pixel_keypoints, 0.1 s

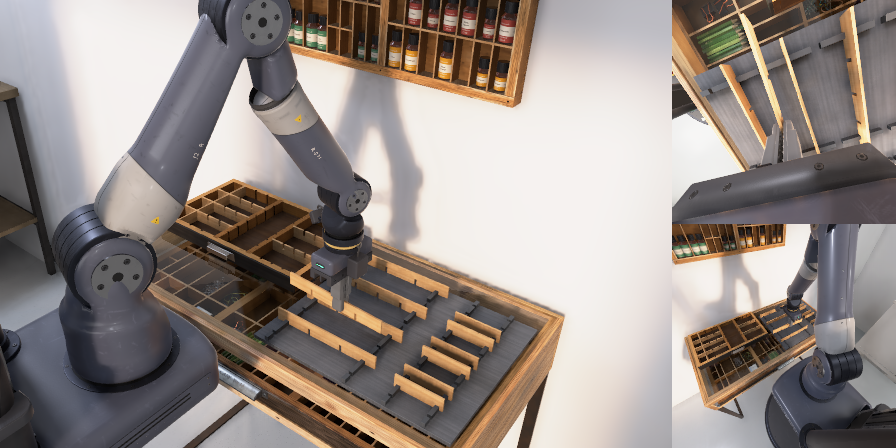R 8 140 1164, -2 86 51, 65 -37 66, 3. Base. Camera 780, 3 -86 -51

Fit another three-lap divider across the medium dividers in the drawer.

R493515525487601526495595522 B500500500
